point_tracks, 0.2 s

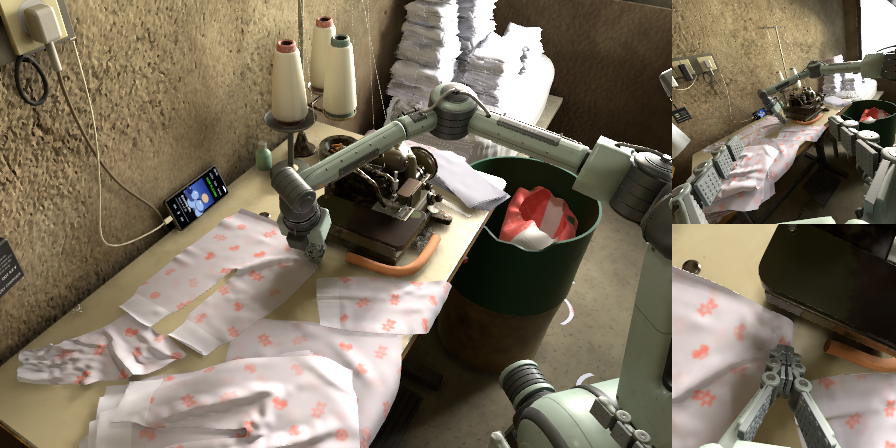R -42 62 1110, 11 48 87, 94 22 -24, 0. L 214 200 566, -35 -55 76, 94 -17 30, 116. Camera 1536, 1 -76 -65
0: (304.7, 225.5, 1.005)
1: (309.6, 252.9, 1.112)
2: (318.9, 255.2, 1.107)
10: (633.5, 534.4, 0.475)
11: (597.9, 401.3, 0.587)
12: (488.0, 438.6, 0.546)

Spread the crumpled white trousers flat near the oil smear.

0: (308.6, 229.0, 1.006)
1: (313.7, 256.1, 1.113)
2: (323.0, 258.4, 1.108)
10: (632.4, 534.0, 0.475)
11: (597.2, 401.1, 0.587)
12: (487.2, 438.3, 0.546)
